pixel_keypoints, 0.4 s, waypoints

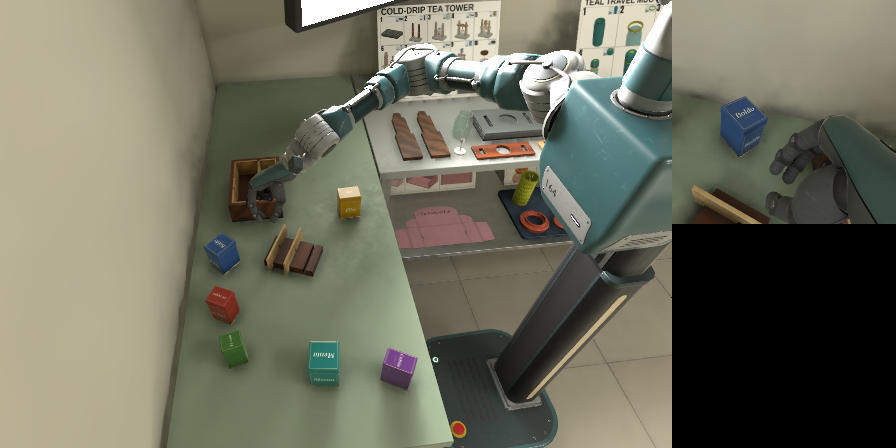R -159 -18 948, -8 87 48, -98 -15 11, 15, tips 15 32 124, 24 62 126, 6 61 125, -10 40 66, -21 39 60. Base. Camera 787, 0 -67 -74

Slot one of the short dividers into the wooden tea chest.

R436443465441519467429514469t500500500i500500500m500500500r500500500l501500499 B500500500
